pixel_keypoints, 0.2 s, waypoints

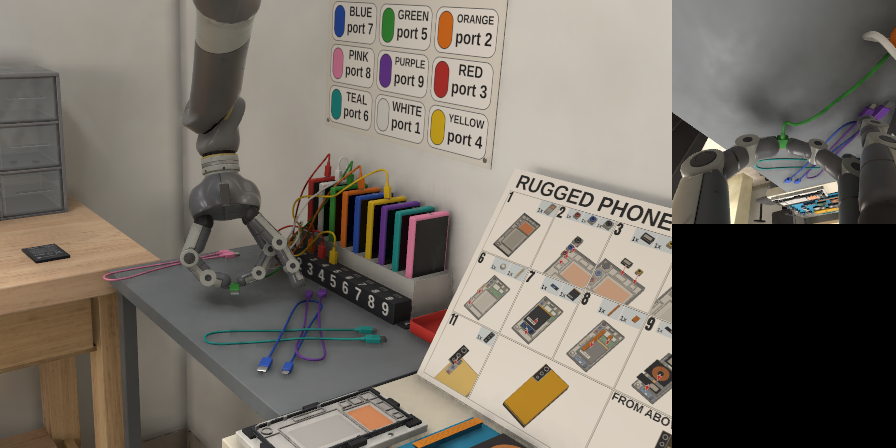R -158 95 1189, 13 99 -7, 98 -12 17, 7, tips 0 -18 158, 30 103 173, 0 13 160, -30 95 176. Base. Camera 473, 4 -96 -29

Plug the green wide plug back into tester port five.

R396465490398579498410578496t500512494i500499500m500482489r500501500 B500500500
